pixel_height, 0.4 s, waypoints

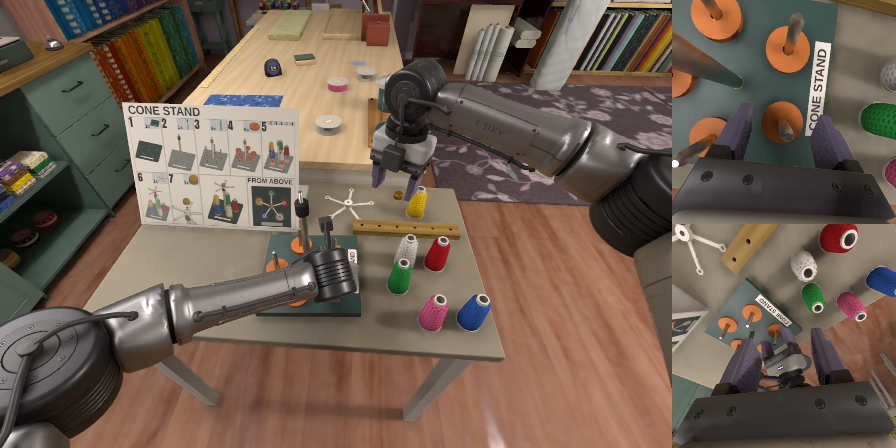R 112 359 437, -3 100 -5, 83 0 -56, 57. L -4 543 350, 3 85 52, 100 0 -7, 66. Base. Head -20 47. Camera 604, 0 73 68, 100 0 0

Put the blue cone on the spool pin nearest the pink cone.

R432224200510500494500 L311304082493500501500 B500500500 E501500
